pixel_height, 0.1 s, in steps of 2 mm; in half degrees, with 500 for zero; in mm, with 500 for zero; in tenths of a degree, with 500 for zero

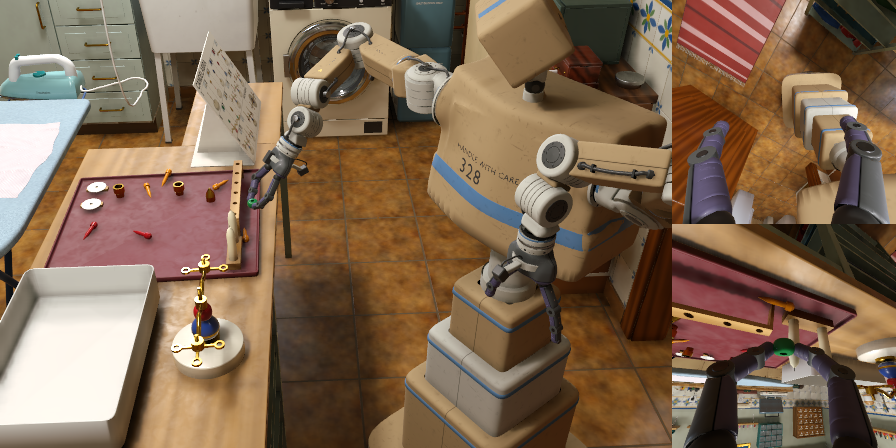R -217 977 1470, -56 78 -26, 42 0 -91, 19, tips 0 -18 145, 0 17 146. L 314 853 923, 0 100 0, -60 0 80, 126, tips 0 75 146, 0 -74 147. Base. Camera 1894, -1 58 81, 100 1 0

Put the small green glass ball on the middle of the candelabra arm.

R251208466499498502485t500507497i500488496 L521311520500500500500 B500500500
